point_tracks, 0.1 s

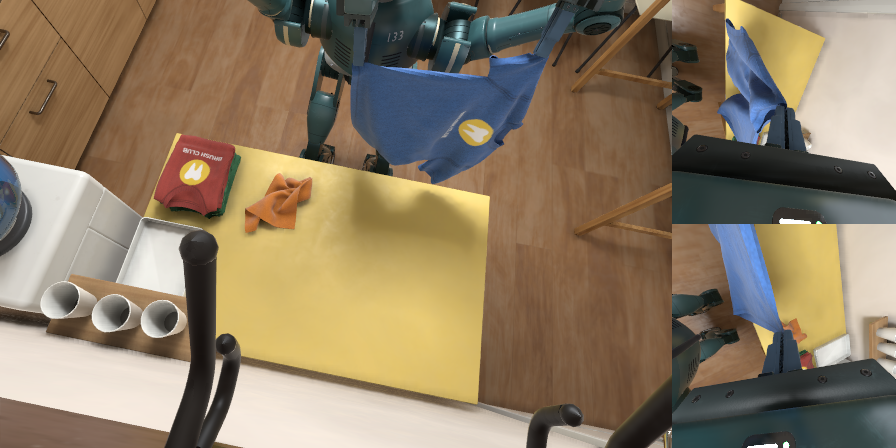R 46 -328 736, -1 70 72, -20 70 -69, 2. L 364 -308 655, -23 75 62, -8 62 -78, 2. Base. Camera 1796, 6 -33 -94
0: (362.3, -13.1, 0.650)
1: (359.1, 54.8, 0.743)
2: (357.3, 59.2, 0.728)
10: (587.1, -32.6, 0.580)
11: (544.9, 49.3, 0.646)
12: (540.5, 46.2, 0.663)
base: (0.000, 0.000, 0.000)

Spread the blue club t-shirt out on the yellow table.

0: (359.3, 0.7, 0.658)
1: (356.8, 66.6, 0.750)
2: (354.8, 71.3, 0.734)
10: (581.9, -14.1, 0.585)
11: (540.4, 65.3, 0.651)
12: (536.2, 61.8, 0.668)
